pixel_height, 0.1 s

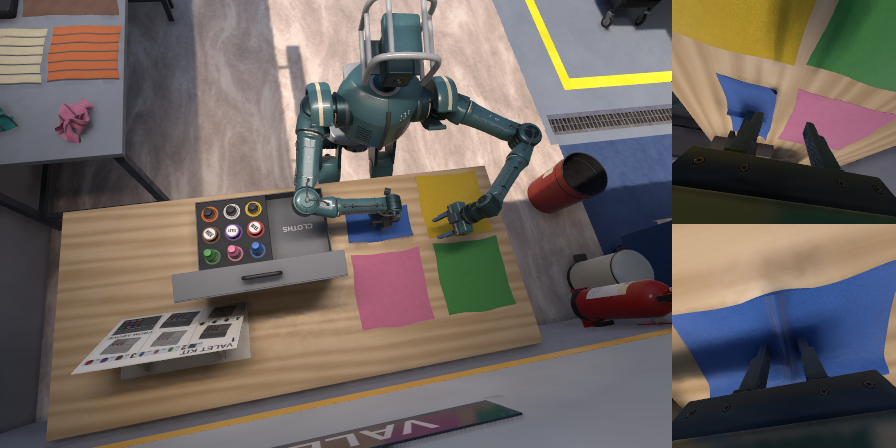R 302 1273 431, 0 100 0, 99 0 17, 38. L 498 1155 383, -47 88 -10, 17 -2 -98, 56. Base. Camera 1287, 9 94 32, 99 -10 0

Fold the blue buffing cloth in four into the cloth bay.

R378223011501500500492 L438227132500500500500 B500500500
